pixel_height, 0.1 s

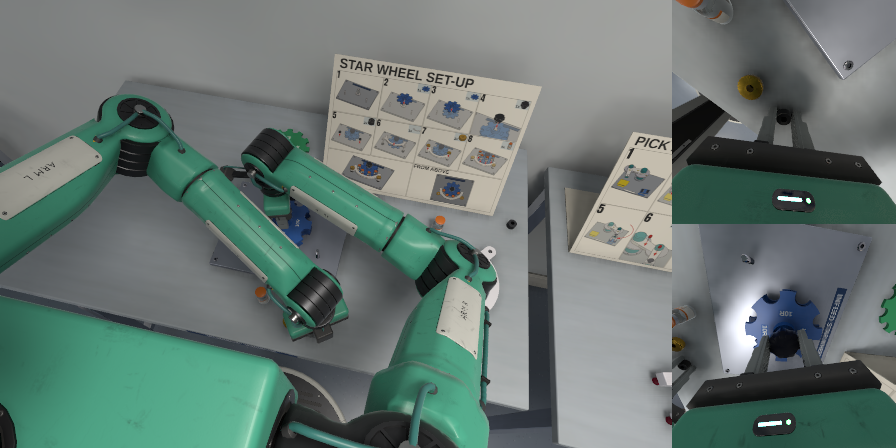R -111 754 430, 1 100 1, -9 -1 100, 40. L -32 813 198, -1 100 1, 92 0 39, 23. Base. Camera 825, 1 88 47, 100 -1 0

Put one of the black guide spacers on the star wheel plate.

R282213071500500500494 L317327012500500500477 B500500500
